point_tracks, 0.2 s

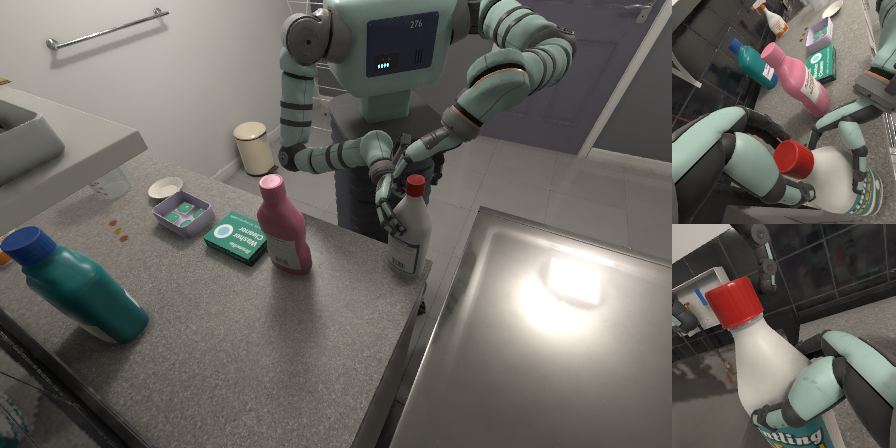R 157 -11 662, 70 69 -20, -68 55 -48, 60, tips 13 5 105, 17 77 107, 2 78 106. L 153 -77 592, 7 69 72, 98 -18 8, 53, tips 13 -6 104, 18 -71 105, 4 -72 105. Camera 644, -6 -70 -72
0: (368.8, 179.8, 0.685)
1: (420.3, 207.6, 0.681)
2: (398.8, 228.3, 0.643)
3: (0.013, 0.005, 0.105)
4: (0.017, 0.077, 0.107)
5: (0.002, 0.078, 0.106)
10: (424.9, 123.3, 0.506)
11: (434.8, 178.8, 0.595)
12: (397.8, 185.5, 0.589)
13: (0.013, -0.006, 0.104)
14: (0.018, -0.071, 0.105)
15: (0.004, -0.072, 0.105)

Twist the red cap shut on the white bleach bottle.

0: (369.0, 179.0, 0.685)
1: (418.7, 208.6, 0.677)
2: (401.1, 225.5, 0.646)
3: (0.016, 0.038, 0.099)
4: (0.017, 0.062, 0.107)
5: (0.003, 0.061, 0.104)
10: (425.0, 122.8, 0.506)
11: (429.6, 174.3, 0.605)
12: (401.8, 189.8, 0.579)
13: (0.012, -0.007, 0.105)
14: (0.018, -0.072, 0.105)
